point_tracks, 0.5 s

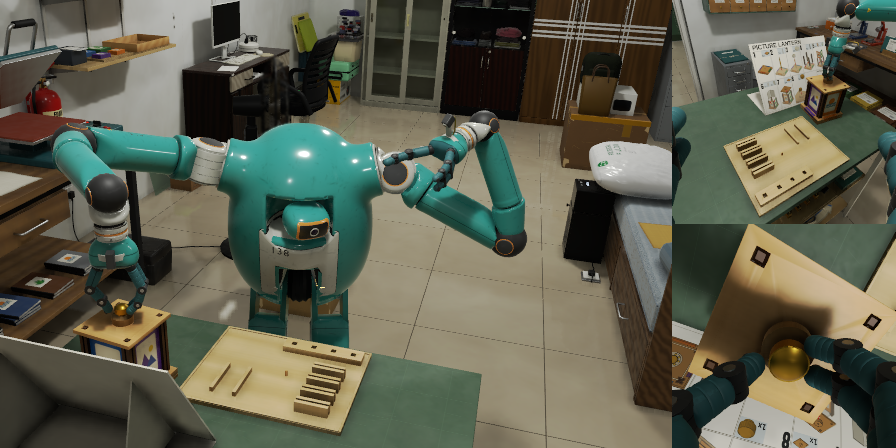R -424 159 1284, -3 92 39, 99 -3 16, 26, tips 0 -22 145, 12 22 146, -12 21 146. L 167 -114 1417, -75 48 -45, -64 -35 68, 126, tips 0 75 145, 12 -74 147, -12 -74 147. Base. Camera 873, 4 -91 -40
0: (112.3, 248.8, 1.237)
1: (106.1, 304.9, 1.280)
2: (130.7, 303.6, 1.287)
3: (0.000, -0.022, 0.145)
4: (0.012, 0.022, 0.146)
5: (-0.012, 0.021, 0.146)
10: (449.7, 146.4, 1.471)
11: (388.9, 160.4, 1.467)
12: (437.6, 180.7, 1.367)
13: (0.000, 0.075, 0.145)
14: (0.012, -0.074, 0.147)
15: (-0.012, -0.074, 0.147)
base: (0.000, 0.000, 0.000)

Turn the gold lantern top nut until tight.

0: (113.5, 249.5, 1.235)
1: (113.0, 310.8, 1.260)
2: (125.8, 299.2, 1.303)
10: (449.6, 146.4, 1.471)
11: (388.9, 160.5, 1.467)
12: (437.5, 180.7, 1.367)
